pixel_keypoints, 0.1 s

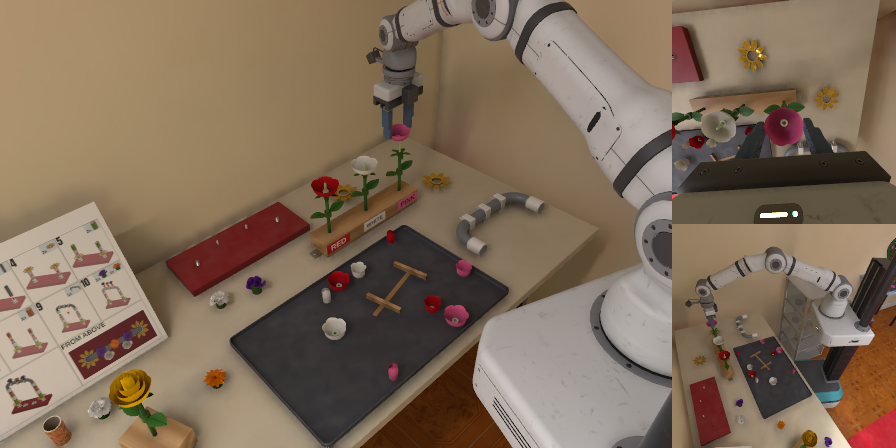R 143 -222 1234, 6 76 64, 75 -46 47, 54. Base. Camera 1553, -6 -77 -63

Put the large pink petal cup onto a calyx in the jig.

R563286499552366501571351498 B500500500
